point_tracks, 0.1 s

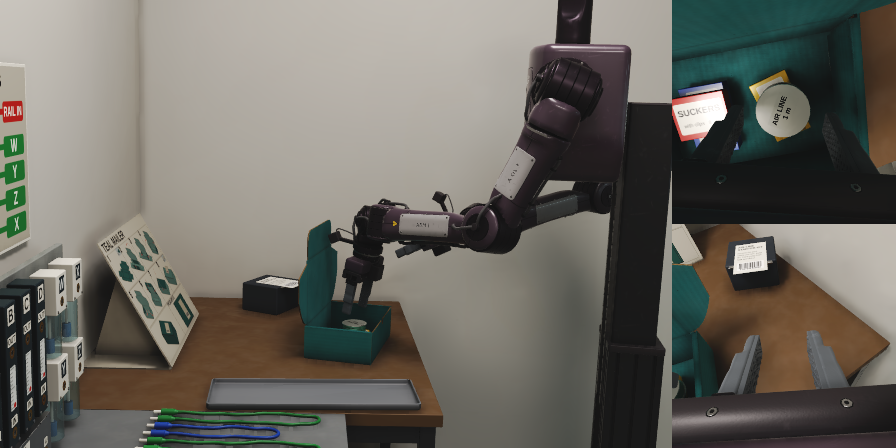R 175 69 2101, -77 39 51, 51 -11 85, 40. L 45 191 1952, -20 95 25, 49 -12 86, 70. Base. Camera 589, 3 -99 -16
0: (443.6, 231.9, 2.040)
1: (399.0, 251.9, 2.076)
2: (409.2, 248.7, 2.127)
10: (364.8, 256.3, 1.922)
11: (363.0, 300.3, 1.990)
12: (345.0, 308.1, 1.913)
base: (0.000, 0.000, 0.000)

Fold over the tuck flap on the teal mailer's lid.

0: (434.1, 227.0, 2.060)
1: (387.5, 248.9, 2.059)
2: (396.5, 243.1, 2.144)
10: (369.5, 237.2, 1.909)
11: (366.0, 282.5, 1.977)
12: (344.3, 287.2, 1.900)
